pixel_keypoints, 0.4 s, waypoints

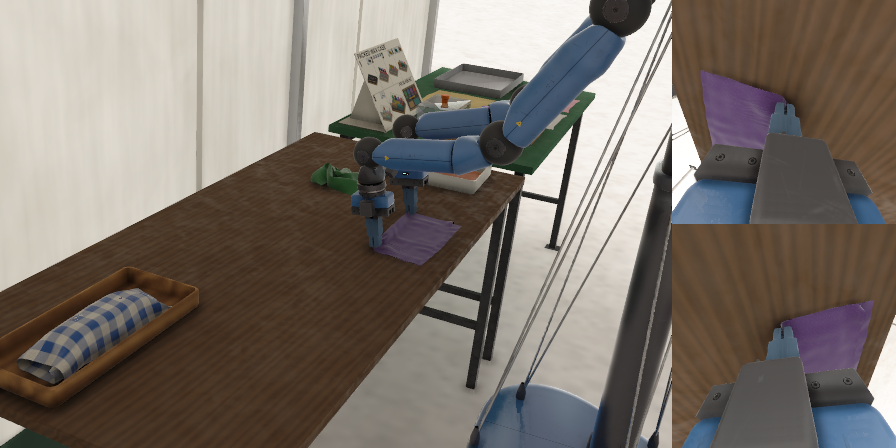R 204 -41 2182, 8 94 33, 90 7 -43, 2. L 97 41 1969, 8 94 33, -90 -7 43, 2. Base. Camera 1632, 7 -92 -40

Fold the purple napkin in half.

R566411503558473507578475499 L529452503521520507544522499 B500500500
